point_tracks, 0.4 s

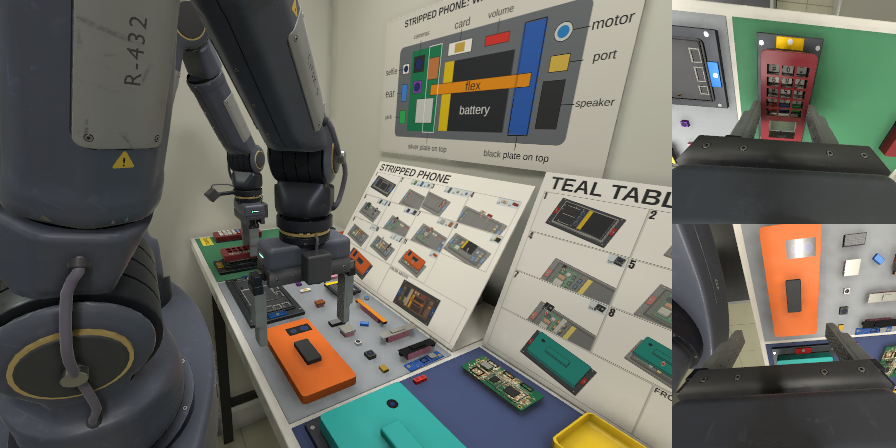R -42 134 461, -2 96 27, 87 -11 48, 110. L -220 59 870, -3 96 27, -49 -25 83, 59. Base. Camera 348, 3 -96 -28
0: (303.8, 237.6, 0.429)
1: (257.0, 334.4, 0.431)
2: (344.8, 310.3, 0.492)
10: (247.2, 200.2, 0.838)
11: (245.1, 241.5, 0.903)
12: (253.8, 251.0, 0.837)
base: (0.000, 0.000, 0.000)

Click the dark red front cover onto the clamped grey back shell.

0: (303.6, 237.6, 0.429)
1: (256.9, 334.3, 0.431)
2: (344.7, 310.2, 0.492)
10: (247.2, 205.8, 0.841)
11: (245.6, 247.2, 0.903)
12: (253.2, 255.8, 0.845)
